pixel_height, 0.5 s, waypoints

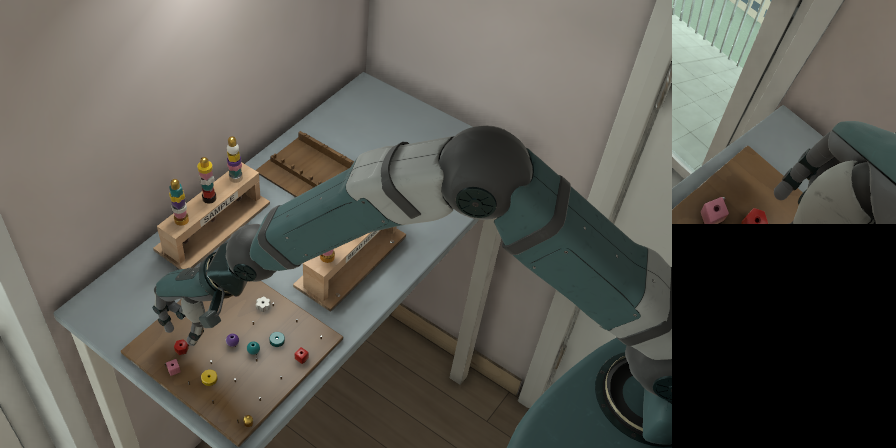R -219 1040 720, -10 98 -16, -85 0 52, 15, tips 15 26 125, 15 68 125, 6 44 74. Base. Camera 1090, 1 74 67, 100 -2 0

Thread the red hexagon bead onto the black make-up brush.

R180342025500499500500t500500500i500500500m500500500 B500500500
